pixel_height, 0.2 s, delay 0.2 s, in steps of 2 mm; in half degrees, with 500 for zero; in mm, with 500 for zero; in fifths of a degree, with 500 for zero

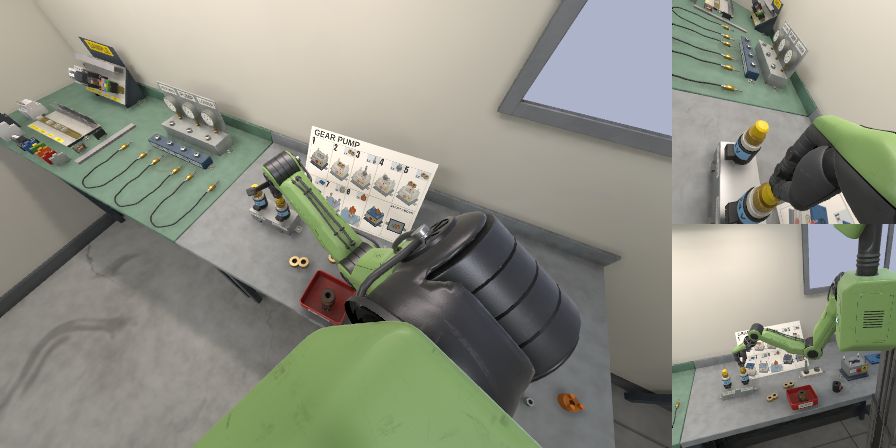R -183 599 492, -1 100 1, -44 -1 90, 0, tips 14 42 123, 23 48 125, 6 49 124, -10 40 62. Head -43 58. Camera 1658, 0 84 54, 100 0 0

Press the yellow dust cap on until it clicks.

R276193529500500500501t503516494i498493497m500495498r500501497 E500500
